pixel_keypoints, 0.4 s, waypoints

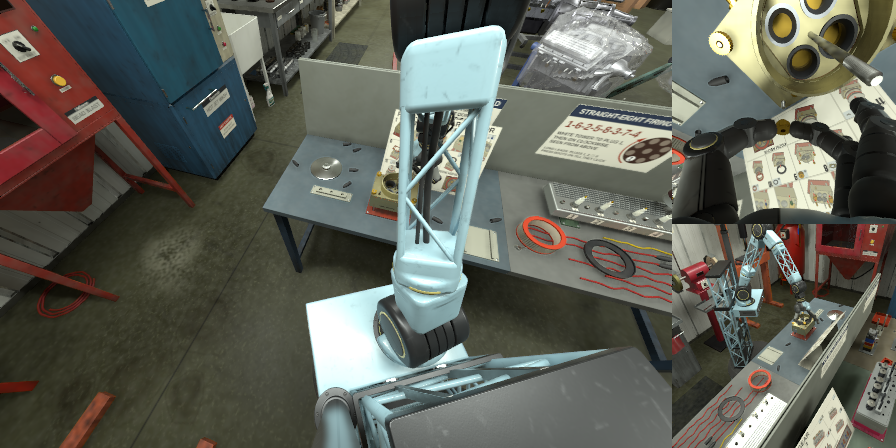R 333 -193 888, 20 37 91, -55 -73 42, 14, tips 0 -21 157, 30 95 176, 0 16 160, -30 94 176. Base. Camera 1615, 0 -55 -83

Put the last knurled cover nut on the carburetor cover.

R587399509584431511580425505t500504498i500500500m500494497r500500500 B500500500
